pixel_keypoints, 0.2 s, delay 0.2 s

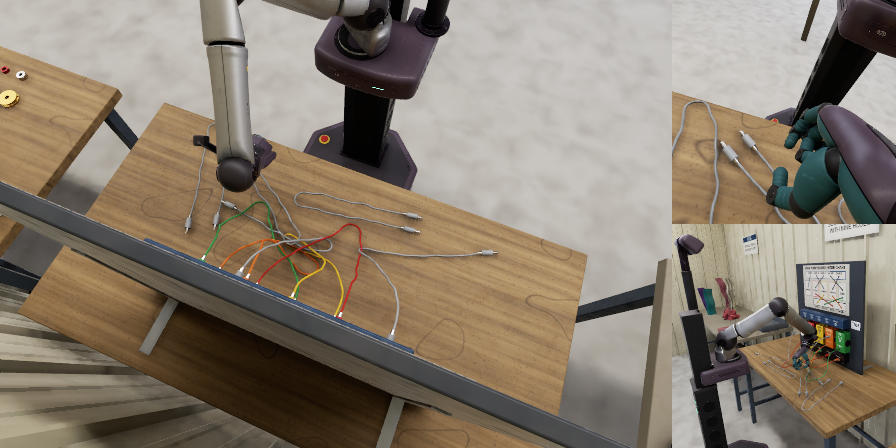R -228 -168 1021, -34 17 93, 48 -82 32, 13, tips 17 28 107, 18 67 108, 6 44 74, -10 41 66, -22 39 59. Base. Camera 998, 0 -37 -93

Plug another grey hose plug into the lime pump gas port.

R415376574410395574418389568t500499500i500500500m500500500r500500500l500500500 B500500500
